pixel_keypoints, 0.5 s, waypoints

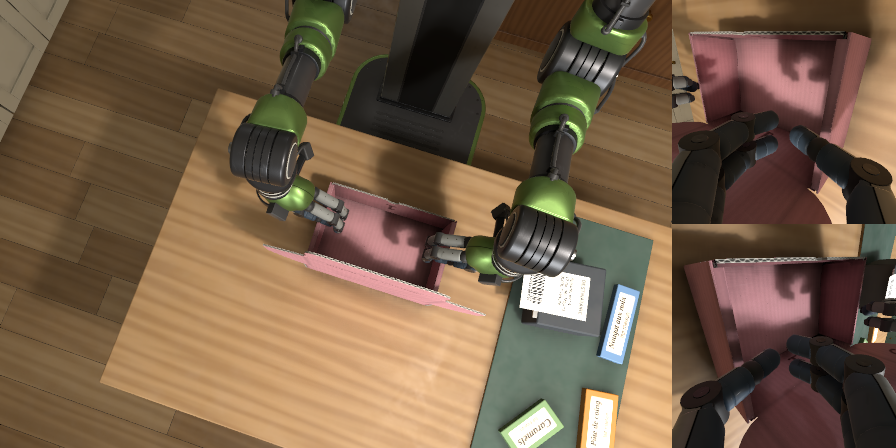R -6 -6 835, 62 40 68, 72 6 -69, 6, tips 0 -12 146, 12 11 146, -12 11 147. L 171 52 823, -59 1 81, 74 40 54, 9, tips 0 14 145, 12 -13 146, -12 -12 146. Base. Camera 933, 0 -19 -98

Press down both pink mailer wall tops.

R448449501489494504502495499t500500500i500500500m500500500 L662552511602548502594541505t500494498i500505499m500505499 B500500500
